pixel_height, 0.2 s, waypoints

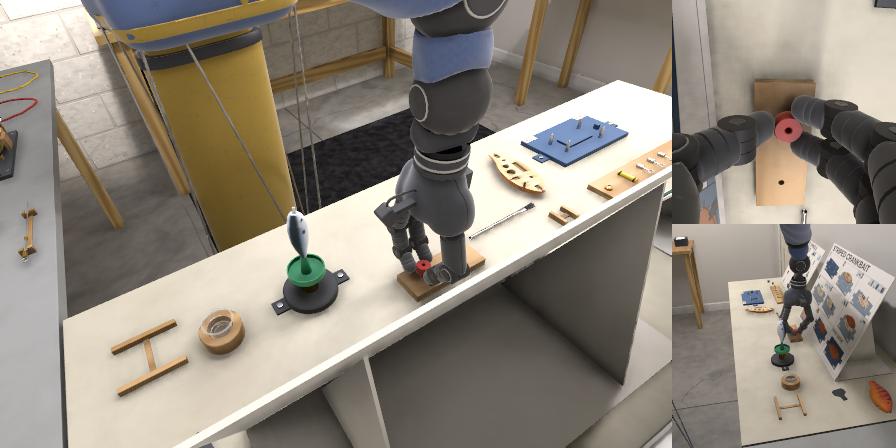R 85 441 394, -4 100 6, -47 -7 88, 11, tips 0 -18 176, 15 15 177, -15 16 178. Base. Camera 484, -6 66 75, 100 10 0

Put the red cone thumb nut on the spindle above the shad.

R424258055500499500489t500507497i500496499m500493498 B500500500
